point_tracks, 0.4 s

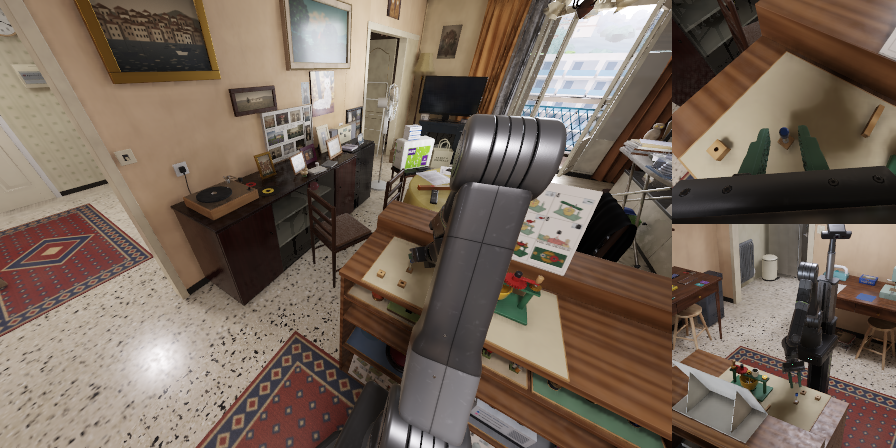R 297 117 841, -9 20 98, 99 -7 10, 32. Base. Camera 687, 0 -82 -57
0: (432.1, 252.2, 0.723)
1: (409.0, 255.4, 0.838)
2: (422.6, 254.1, 0.843)
base: (0.000, 0.000, 0.000)

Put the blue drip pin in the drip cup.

0: (430.8, 253.2, 0.732)
1: (408.0, 256.2, 0.846)
2: (421.5, 255.0, 0.852)
